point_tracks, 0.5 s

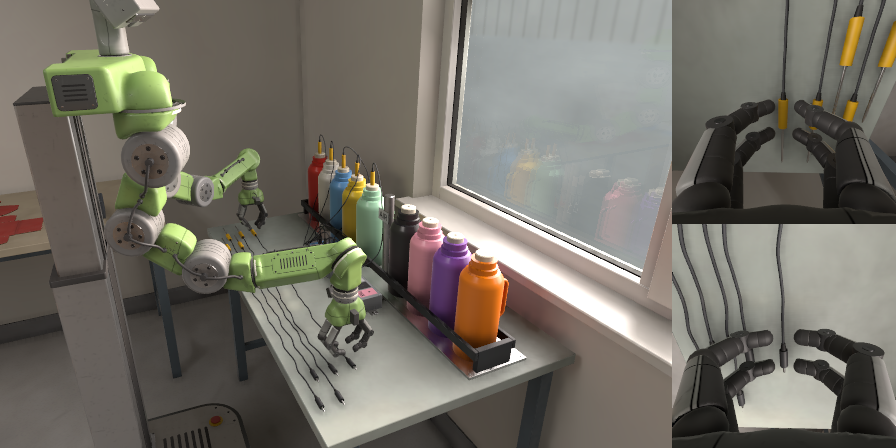R 23 309 1220, 1 92 39, 88 -19 43, 20, tips 18 -18 130, 18 18 130, -18 18 131, -18 -18 131. L -318 2 1901, 1 92 39, -91 17 -38, 21, tips 19 19 147, 18 -18 147, -18 -18 147, -18 19 147. Base. Camera 791, -1 -92 -39
0: (344.4, 306.9, 1.173)
1: (337.3, 351.0, 1.212)
2: (351.5, 346.2, 1.229)
3: (0.018, -0.018, 0.130)
4: (0.018, 0.018, 0.130)
5: (-0.018, 0.018, 0.131)
6: (-0.018, -0.018, 0.131)
10: (249.6, 194.1, 1.854)
11: (246.9, 224.5, 1.894)
12: (257.2, 222.7, 1.909)
13: (0.019, 0.019, 0.147)
14: (0.018, -0.018, 0.147)
15: (-0.018, -0.018, 0.147)
16: (-0.018, 0.019, 0.147)
base: (0.000, 0.000, 0.000)

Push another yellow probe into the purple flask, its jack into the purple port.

0: (341.8, 293.2, 1.229)
1: (335.2, 335.9, 1.267)
2: (348.6, 331.1, 1.286)
3: (0.018, -0.018, 0.131)
10: (241.2, 190.4, 1.896)
11: (238.8, 220.3, 1.935)
12: (248.8, 218.3, 1.952)
13: (0.019, 0.018, 0.147)
15: (-0.018, -0.019, 0.147)
base: (-0.005, -0.035, -0.042)
